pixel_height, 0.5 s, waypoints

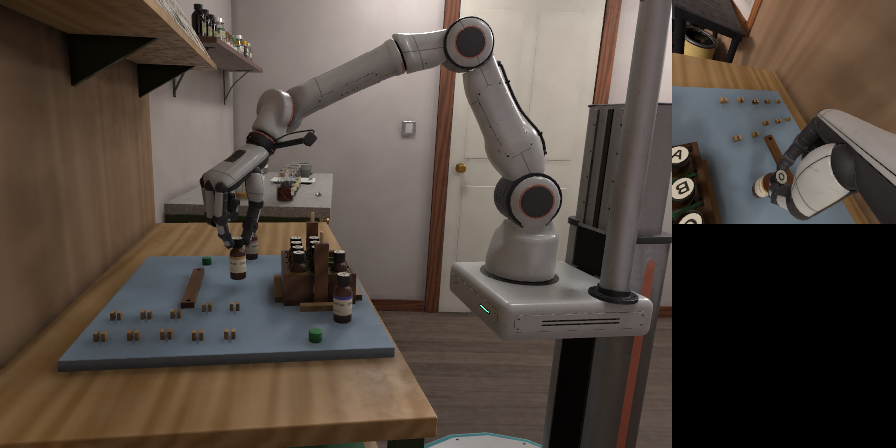R -199 239 968, 0 100 0, -70 0 -71, 7, tips 21 45 176, 23 84 178, 9 62 99, -14 57 89, -30 57 79. Base. Camera 365, 1 21 98, 100 -2 0

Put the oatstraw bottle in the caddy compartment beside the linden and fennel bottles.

R277187232500500500493t502517495i503484494m500500493r500501493l500502494 B500500500
